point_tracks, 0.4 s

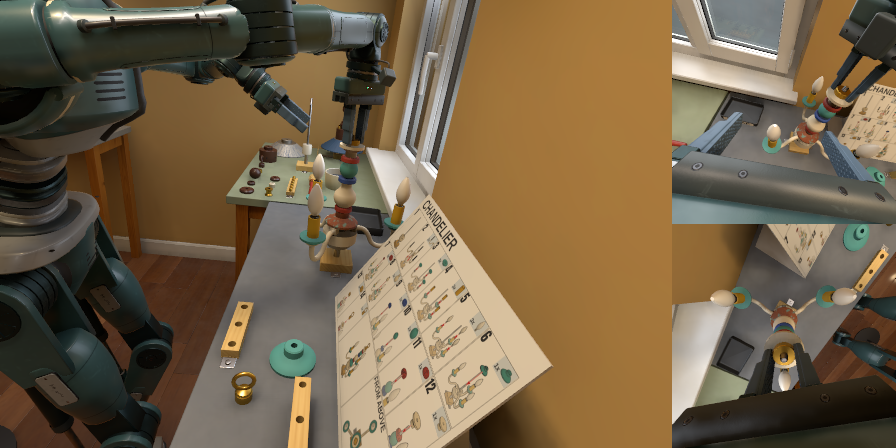R 38 -188 787, -12 90 42, -72 21 -66, 28. L -80 -248 876, 76 59 29, 1 43 -90, 110. Base. Camera 483, 12 -90 -42
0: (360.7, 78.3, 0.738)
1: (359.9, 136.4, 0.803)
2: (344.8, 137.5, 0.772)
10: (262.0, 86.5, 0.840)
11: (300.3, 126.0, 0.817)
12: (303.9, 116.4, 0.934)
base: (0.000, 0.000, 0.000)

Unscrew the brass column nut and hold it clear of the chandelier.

0: (361.1, 78.6, 0.738)
1: (351.9, 136.2, 0.797)
2: (353.1, 138.1, 0.779)
10: (262.2, 86.6, 0.841)
11: (300.5, 126.1, 0.817)
12: (304.1, 116.5, 0.935)
